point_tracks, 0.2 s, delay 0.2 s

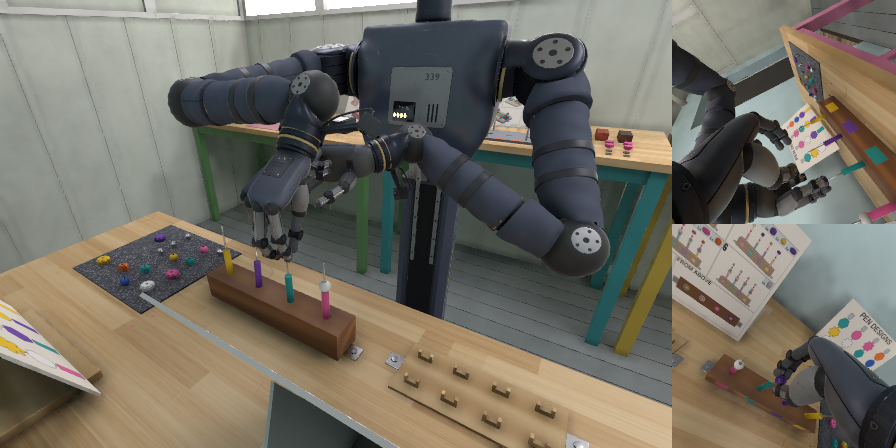R -72 36 520, 3 89 45, -56 39 -73, 9, tips 15 32 125, 24 54 125, 6 58 125, -10 43 57, -22 41 51. L -45 -43 609, -53 61 -59, 83 23 -51, 28, tips 15 -25 124, 24 -69 126, 6 -68 125, -10 -40 66, -21 -39 60. Base. Camera 407, -3 -89 -46
0: (277.0, 168.2, 0.466)
1: (291.8, 243.6, 0.530)
2: (278.6, 252.3, 0.509)
3: (0.015, 0.032, 0.125)
4: (0.024, 0.054, 0.125)
5: (0.006, 0.058, 0.125)
6: (-0.010, 0.043, 0.057)
7: (-0.022, 0.041, 0.051)
10: (344.8, 161.8, 0.680)
11: (319.9, 200.7, 0.597)
12: (297.4, 195.1, 0.621)
13: (0.015, -0.025, 0.124)
14: (0.024, -0.069, 0.126)
15: (0.006, -0.068, 0.125)
16: (-0.010, -0.040, 0.066)
17: (-0.021, -0.039, 0.060)
base: (0.000, 0.000, 0.000)

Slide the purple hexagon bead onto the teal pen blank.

0: (278.3, 182.7, 0.474)
1: (290.8, 256.5, 0.536)
2: (281.8, 262.7, 0.521)
3: (0.015, 0.041, 0.123)
4: (0.023, 0.051, 0.124)
5: (0.006, 0.053, 0.123)
7: (-0.021, 0.041, 0.051)
10: (344.7, 161.8, 0.680)
11: (319.8, 200.7, 0.597)
12: (297.4, 195.1, 0.621)
